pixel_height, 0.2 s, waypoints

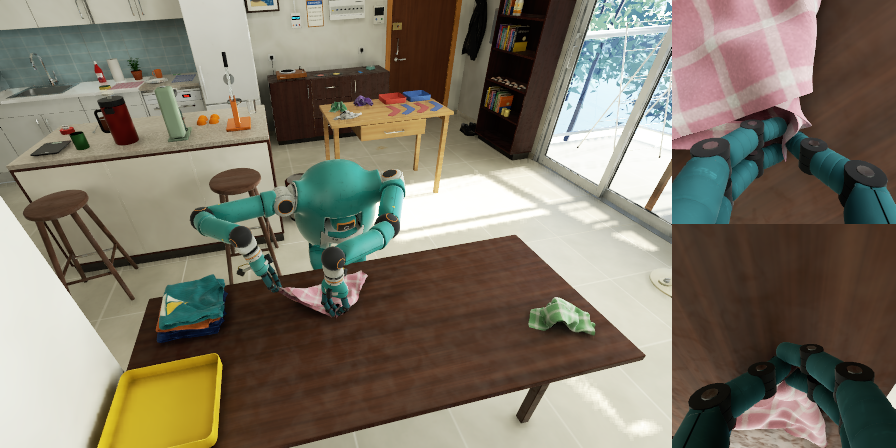R -255 880 867, 36 93 -9, -19 17 97, 0, tips 0 -3 144, 12 2 146, -12 7 146. L -41 904 776, -1 100 1, 88 1 -48, 0, tips 0 9 146, 12 -6 147, -12 -5 147. Base. Camera 959, -3 58 82, 100 5 0

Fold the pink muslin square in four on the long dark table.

R278284099497500501500t500509496i500494497m500492497 L341303083494503501500t500487494i500510496m500509496 B500500500
